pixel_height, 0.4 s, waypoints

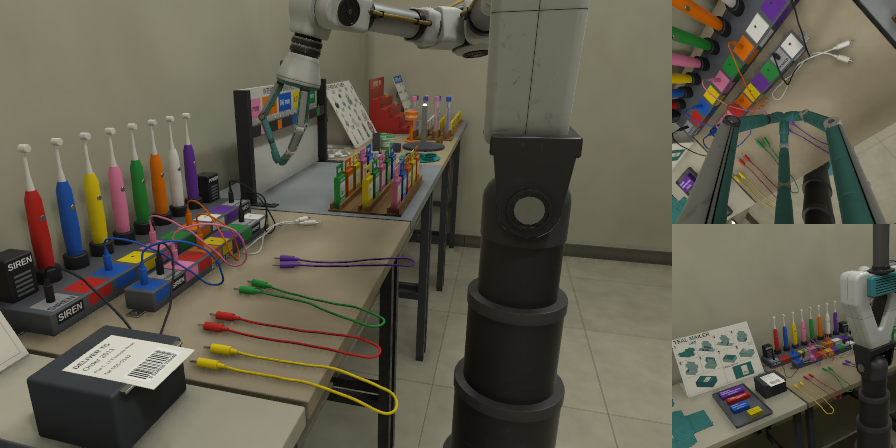R -112 197 1030, -26 97 -2, 97 26 -5, 0, tips 0 -5 200, 5 3 200, -5 3 200. Base. Camera 391, 0 31 95, 100 1 0

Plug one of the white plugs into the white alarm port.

R268184145503492511500t500504498i494497497m506496497 B500500500
